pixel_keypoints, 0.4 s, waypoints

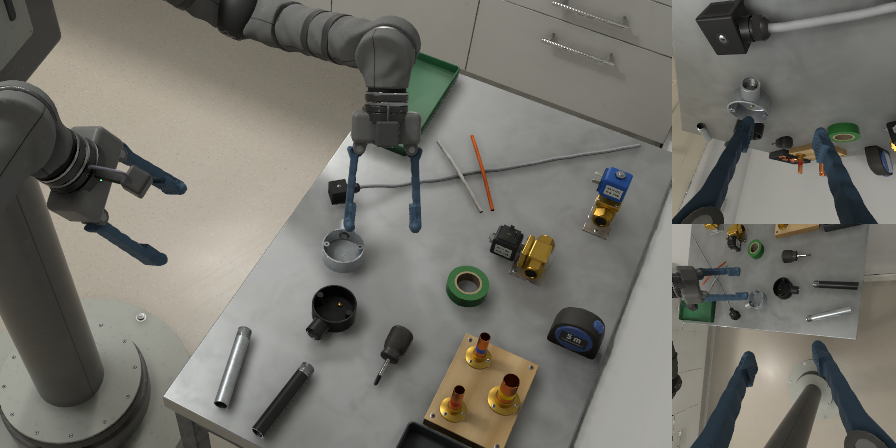R -214 -4 1095, 42 36 83, -20 93 -30, 77. L 69 -5 1336, -2 98 20, 100 2 3, 81. Camera 1118, 4 -61 -79

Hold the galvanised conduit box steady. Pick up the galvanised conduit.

R277536511342525507346592519 L511383483563479502504516479
